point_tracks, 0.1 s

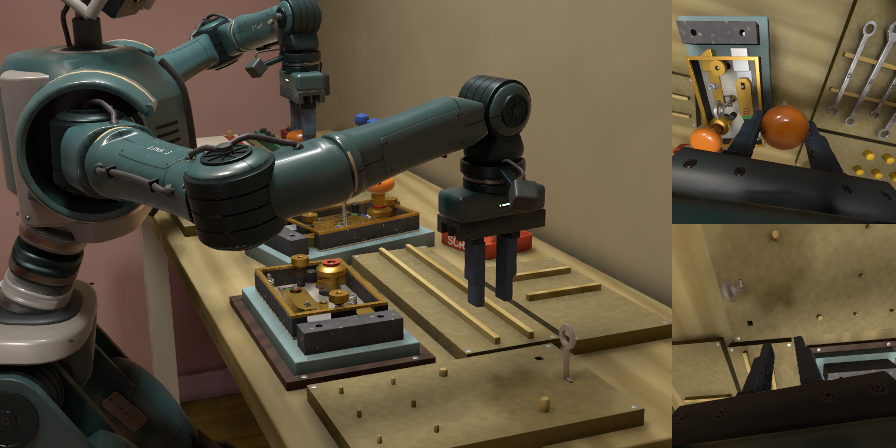R 172 75 1075, 3 96 29, -90 15 -41, 26. L -55 -139 1634, 3 96 28, -32 -25 91, 51. Base. Camera 460, -3 -96 -27
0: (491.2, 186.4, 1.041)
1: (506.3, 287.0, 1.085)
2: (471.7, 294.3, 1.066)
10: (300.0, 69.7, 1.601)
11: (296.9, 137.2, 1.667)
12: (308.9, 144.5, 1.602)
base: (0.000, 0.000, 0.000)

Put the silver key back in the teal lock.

0: (536.2, 190.3, 1.014)
1: (551.6, 293.5, 1.056)
2: (515.6, 300.8, 1.040)
10: (300.0, 69.5, 1.601)
11: (297.7, 137.5, 1.662)
12: (308.0, 143.8, 1.606)
